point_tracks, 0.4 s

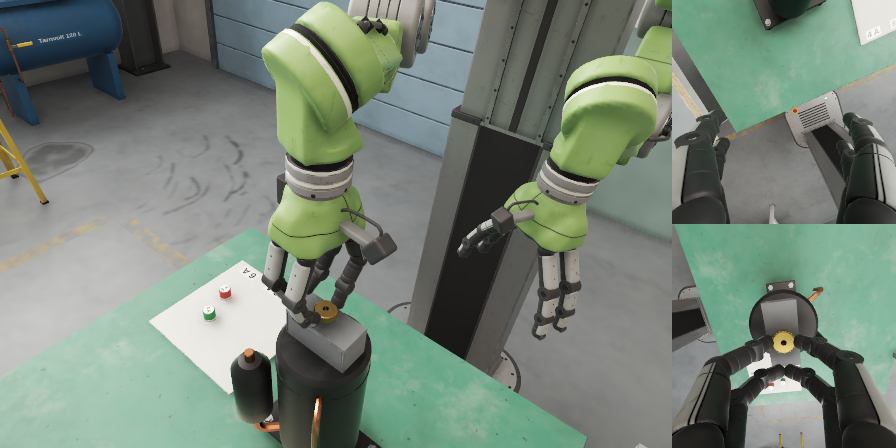R -24 81 505, -5 79 61, -70 40 -59, 20, tips 19 -18 147, 18 18 146, -18 7 142, -18 -7 143. L 231 78 608, -16 78 61, -42 -61 67, 126, tips 18 74 147, 18 -74 147, -18 -74 147, -18 74 147. Base. Camera 659, 5 -79 -61
0: (316.8, 208.3, 0.432)
1: (326.4, 287.8, 0.516)
2: (300.1, 305.7, 0.493)
3: (0.019, -0.018, 0.147)
4: (0.018, 0.018, 0.146)
5: (-0.018, 0.007, 0.142)
6: (-0.018, -0.007, 0.143)
10: (548.9, 210.1, 0.535)
11: (474.3, 246.5, 0.657)
12: (549.5, 323.7, 0.559)
13: (0.018, 0.074, 0.147)
14: (0.018, -0.074, 0.147)
15: (-0.018, -0.074, 0.147)
16: (-0.018, 0.074, 0.147)
base: (0.000, 0.000, 0.000)

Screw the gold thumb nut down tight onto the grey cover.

0: (334.1, 206.3, 0.435)
1: (339.5, 295.9, 0.508)
2: (317.3, 292.1, 0.510)
3: (0.019, -0.007, 0.143)
4: (0.018, 0.003, 0.141)
5: (-0.018, 0.005, 0.142)
6: (-0.018, -0.004, 0.142)
10: (548.8, 210.0, 0.536)
11: (474.3, 246.6, 0.657)
12: (549.4, 323.6, 0.559)
